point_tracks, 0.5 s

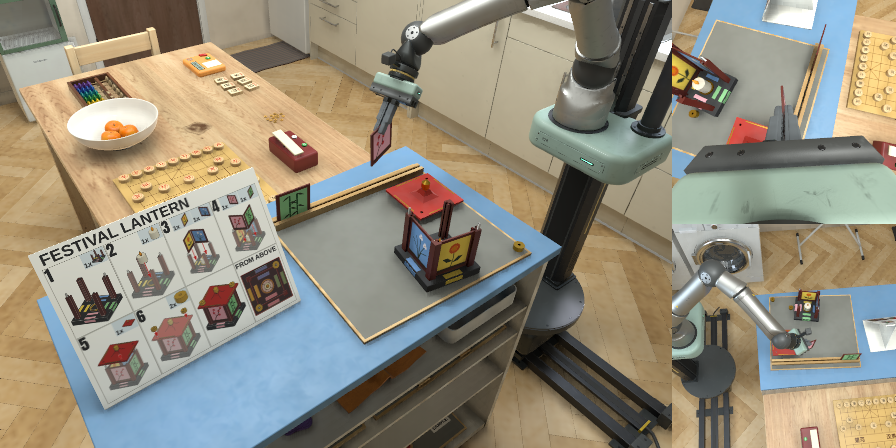R 106 -229 1265, -38 91 15, -81 -40 42, 2. Base. Camera 858, 1 -76 -65
0: (399.1, 79.6, 1.247)
1: (383.4, 128.9, 1.260)
2: (375.4, 125.9, 1.270)
base: (0.000, 0.000, 0.000)

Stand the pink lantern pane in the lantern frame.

0: (421.7, 84.1, 1.151)
1: (423.9, 139.8, 1.160)
2: (414.5, 139.5, 1.162)
